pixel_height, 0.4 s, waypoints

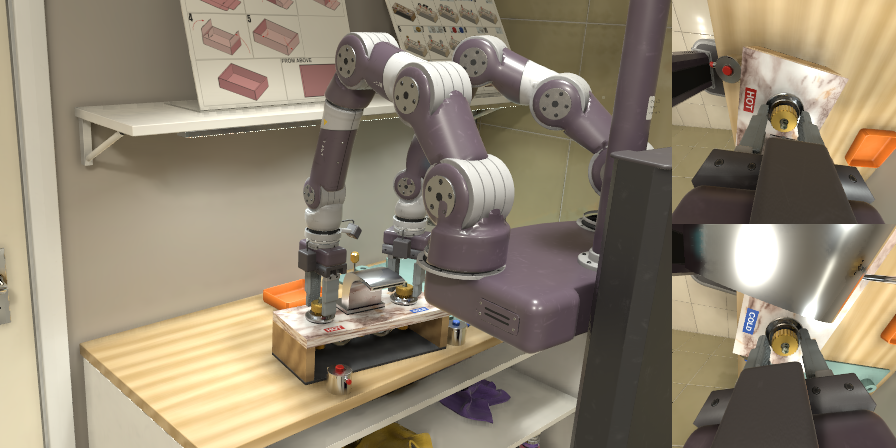R 168 560 1414, 0 100 0, -89 0 45, 44. L -6 560 1309, 1 100 -1, -59 1 81, 44. Base. Camera 686, 1 29 96, 100 -4 0

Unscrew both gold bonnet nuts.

R404286126500599500500 L320303126501599499500 B500500500
